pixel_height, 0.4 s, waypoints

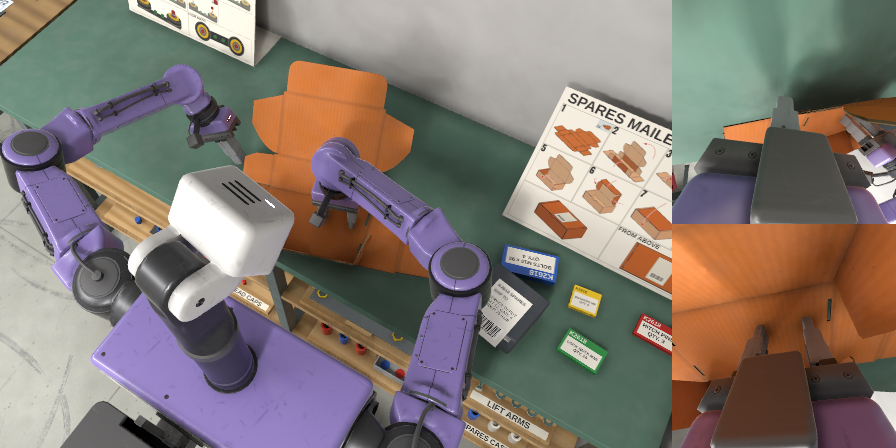R -27 1116 648, 0 100 0, 97 0 -25, 50. L -253 1099 803, 40 89 -21, 88 -44 -19, 0. Base. Camera 1131, -3 87 49, 100 3 0

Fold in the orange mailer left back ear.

R338219005500500500500 L242165048498498490501 B500500500
